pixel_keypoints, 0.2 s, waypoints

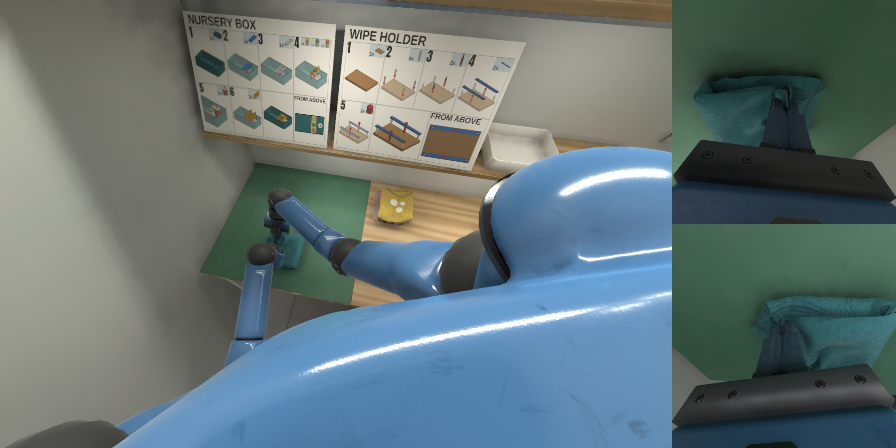R -237 48 913, -23 59 78, 96 27 8, 5. L -241 131 867, -11 18 98, -94 -33 -4, 5. Base. Camera 856, 0 -49 -87

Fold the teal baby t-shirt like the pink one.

R442490504437515504446518505 L431547505436548504439550504 B500500500
